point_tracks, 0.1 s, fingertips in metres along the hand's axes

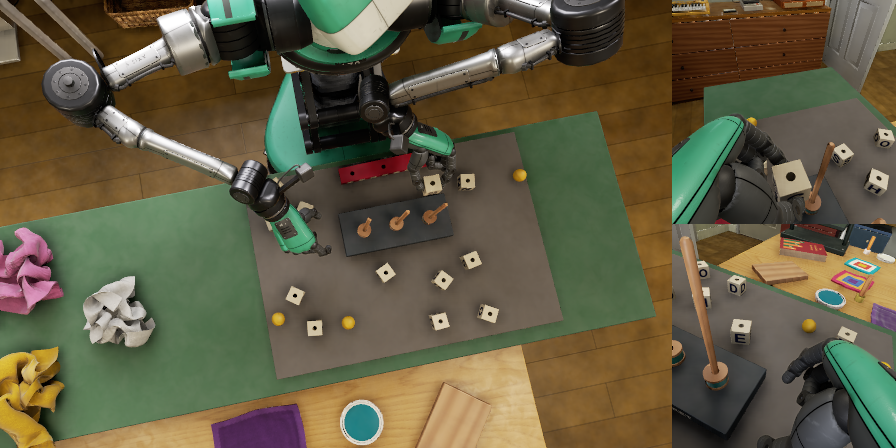R -30 18 998, 43 0 90, 30 94 -14, 39, tips 15 10 124, 15 83 125, 7 44 74, -10 40 66, -21 39 60. L 187 -80 909, 10 70 71, -99 17 -3, 16, tips 15 -24 124, 15 -65 125, 7 -45 63, -10 -43 56, -22 -42 51. Base. Camera 1865, 0 -14 -99
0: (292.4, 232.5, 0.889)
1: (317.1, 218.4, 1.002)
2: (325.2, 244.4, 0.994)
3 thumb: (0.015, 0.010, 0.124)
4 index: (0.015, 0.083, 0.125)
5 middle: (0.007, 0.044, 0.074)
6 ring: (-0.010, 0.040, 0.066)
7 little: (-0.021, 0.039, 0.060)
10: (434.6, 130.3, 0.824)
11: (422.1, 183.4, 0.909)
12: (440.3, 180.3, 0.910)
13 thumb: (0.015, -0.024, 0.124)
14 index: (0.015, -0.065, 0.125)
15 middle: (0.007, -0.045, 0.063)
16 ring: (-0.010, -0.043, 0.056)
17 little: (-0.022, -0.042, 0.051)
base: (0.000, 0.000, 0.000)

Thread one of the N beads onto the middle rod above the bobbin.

0: (267.4, 227.6, 0.883)
1: (291.9, 214.6, 0.998)
2: (300.7, 240.1, 0.990)
4 index: (0.016, 0.083, 0.125)
7 little: (-0.022, 0.040, 0.059)
10: (410.4, 128.3, 0.798)
11: (402.4, 182.3, 0.884)
12: (413.5, 180.7, 0.884)
13 thumb: (0.016, -0.035, 0.122)
14 index: (0.017, -0.054, 0.122)
